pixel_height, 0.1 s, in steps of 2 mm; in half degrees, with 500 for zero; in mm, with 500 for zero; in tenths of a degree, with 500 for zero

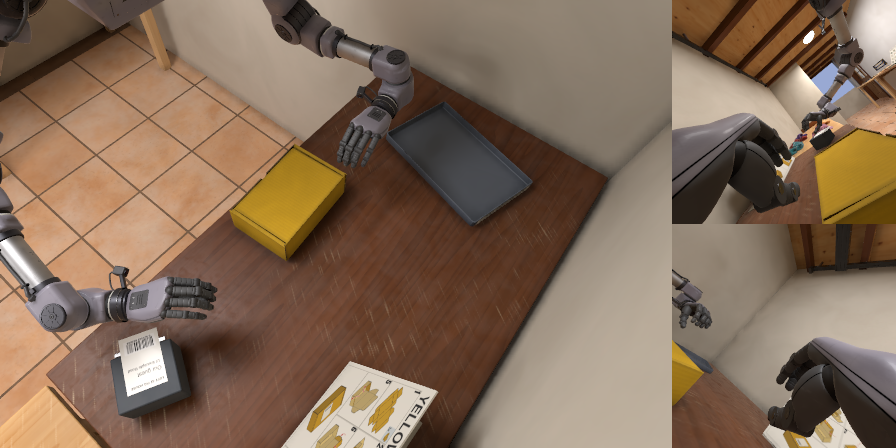R -223 830 288, 85 53 6, 53 -85 3, 30, tips 15 24 124, 22 69 126, 5 69 125, -13 70 122, -33 71 109. L 63 815 631, -37 71 -60, 37 71 60, 30, tips 15 -24 124, 22 -69 125, 5 -69 125, -13 -70 121, -33 -70 109. Base. Camera 1769, 4 87 48, 100 -5 0

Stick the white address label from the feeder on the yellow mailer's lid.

R204296470t500500500i500500500m500500500r500500500l500500500 L346157477500500500499t500500500i500500500r500500500l500499500 B493492486
